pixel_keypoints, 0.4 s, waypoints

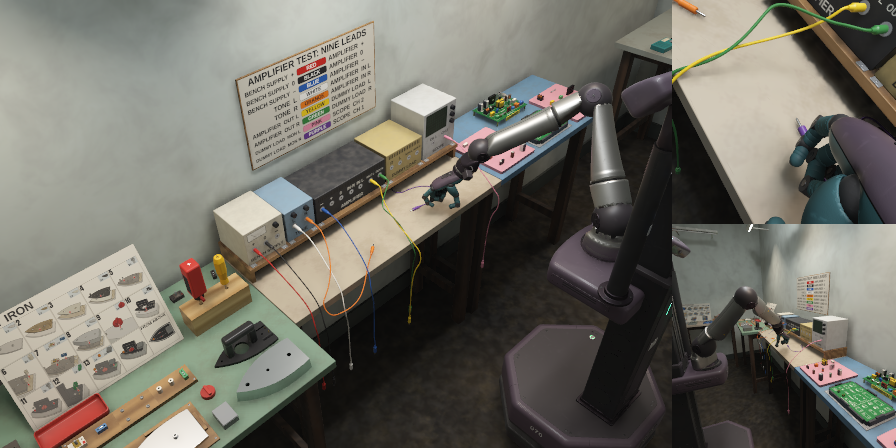R 350 -51 1997, 7 86 50, -96 -9 27, 30, tips 16 16 107, 16 78 108, 6 43 74, -10 40 66, -21 39 59. Base. Camera 2113, -6 -76 -65

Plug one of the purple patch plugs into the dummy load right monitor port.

R582420518586470516574459529t500500500i500500500m500500499r500500500l500500500 B500500500
